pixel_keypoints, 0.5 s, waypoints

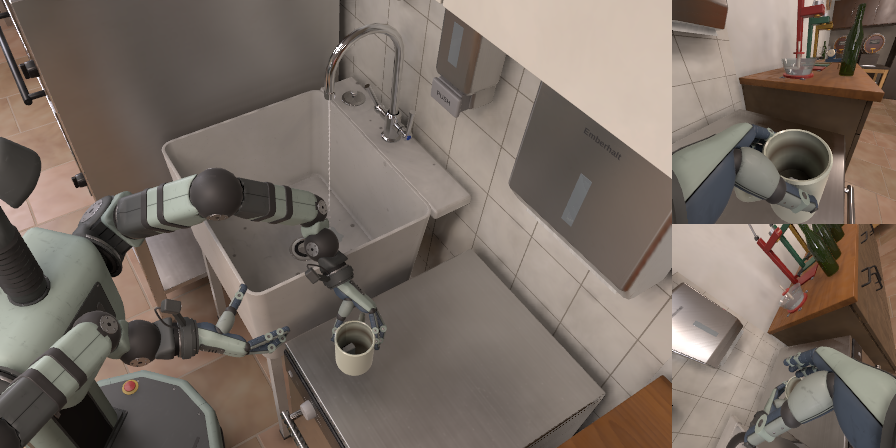R -121 144 1008, 63 -58 51, 70 71 -7, 81, tips 13 -10 103, 18 89 104, 3 90 105, -11 90 102. L 38 231 1208, -15 99 5, -98 -15 12, 72, tips 11 2 105, 18 -84 106, 3 -81 105, -10 -79 102. Camera 1941, 1 -65 -76

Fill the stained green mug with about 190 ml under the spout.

R374703500 L532493488512583483551584492t504468500i500517503m500512499r500500500
